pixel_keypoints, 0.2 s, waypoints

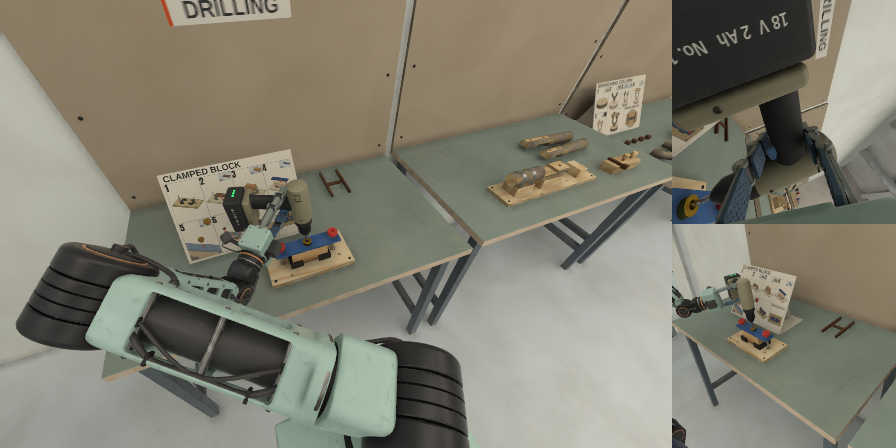R -144 -64 782, 32 -79 52, 0 -55 -83, 54. Base. Head -21 46. Camera 777, 0 -70 -72

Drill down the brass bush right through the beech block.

R430518507452477497451462530 B500500500
